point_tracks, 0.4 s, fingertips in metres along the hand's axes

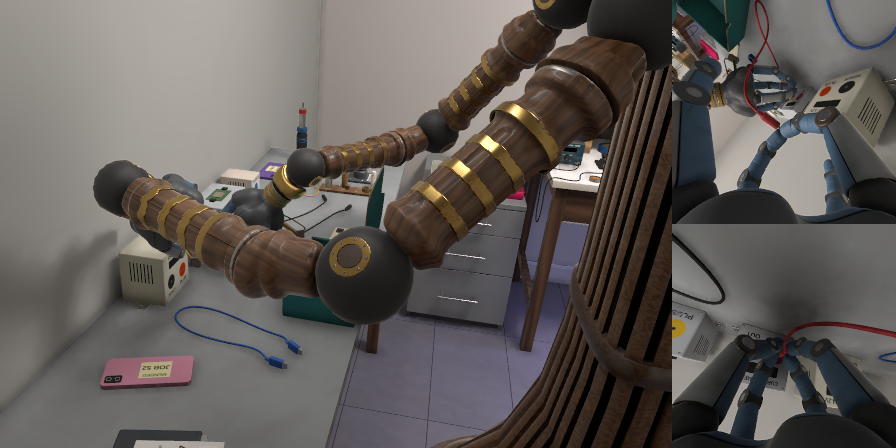R -261 55 1339, -70 61 37, -43 4 -90, 9, tips 0 -13 179, 11 7 178, -5 15 178, -15 -8 180. L -275 2 1142, 13 19 97, -16 97 -17, 0, tips 0 6 163, 116 0 177, 0 -8 163, -117 0 176. Base. Camera 1465, 5 -91 -42
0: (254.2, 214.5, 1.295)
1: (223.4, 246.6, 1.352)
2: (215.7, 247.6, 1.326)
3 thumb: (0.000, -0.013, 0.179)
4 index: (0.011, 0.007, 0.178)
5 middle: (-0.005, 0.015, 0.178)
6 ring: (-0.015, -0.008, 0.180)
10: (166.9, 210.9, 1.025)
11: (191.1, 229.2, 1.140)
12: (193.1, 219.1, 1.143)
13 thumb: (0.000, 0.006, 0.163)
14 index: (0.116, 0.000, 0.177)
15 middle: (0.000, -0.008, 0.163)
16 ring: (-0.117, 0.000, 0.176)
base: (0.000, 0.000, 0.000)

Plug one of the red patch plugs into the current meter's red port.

0: (250.8, 214.2, 1.295)
1: (219.0, 246.5, 1.349)
2: (213.6, 247.2, 1.331)
3 thumb: (0.001, -0.009, 0.177)
4 index: (0.003, 0.003, 0.173)
5 middle: (-0.004, 0.008, 0.175)
6 ring: (-0.006, -0.004, 0.176)
10: (166.8, 210.9, 1.025)
11: (191.0, 229.2, 1.140)
12: (193.1, 219.1, 1.143)
13 thumb: (0.000, -0.012, 0.145)
15 middle: (0.000, 0.020, 0.134)
